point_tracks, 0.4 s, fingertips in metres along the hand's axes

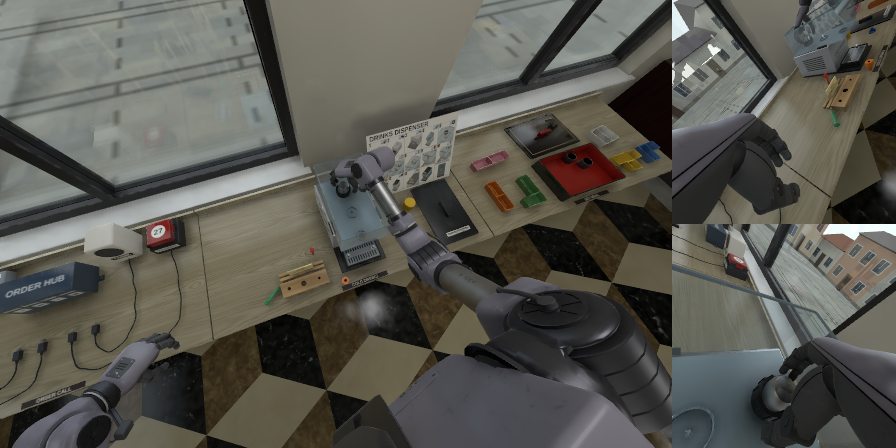R 33 -144 858, 2 39 92, -88 -43 20, 66, tips 15 6 124, 24 87 125, 5 87 126, -11 40 66, -27 37 59. L -451 354 603, 0 39 92, -18 91 -38, 31, tips 15 -24 124, 22 -69 126, 5 -69 125, -13 -70 122, -33 -70 110. Base. Camera 942, 0 -39 -92
0: (344.1, 165.9, 0.747)
1: (353.6, 189.9, 0.849)
2: (333.7, 180.9, 0.866)
3 thumb: (0.015, 0.006, 0.124)
4 index: (0.024, 0.087, 0.125)
5 middle: (0.005, 0.087, 0.126)
6 ring: (-0.011, 0.040, 0.066)
7 little: (-0.027, 0.037, 0.059)
10: (130.1, 362.9, 0.493)
11: (163.1, 365.5, 0.593)
12: (171.9, 344.2, 0.613)
13 thumb: (0.015, -0.024, 0.124)
14 index: (0.022, -0.069, 0.126)
15 middle: (0.005, -0.069, 0.125)
16 ring: (-0.013, -0.070, 0.122)
17 little: (-0.033, -0.070, 0.110)
base: (0.000, 0.000, 0.000)

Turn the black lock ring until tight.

0: (344.4, 166.0, 0.751)
1: (353.6, 182.0, 0.867)
2: (332.9, 189.0, 0.855)
6 ring: (-0.011, 0.040, 0.065)
10: (129.9, 362.8, 0.492)
11: (163.0, 365.3, 0.593)
12: (171.7, 344.3, 0.613)
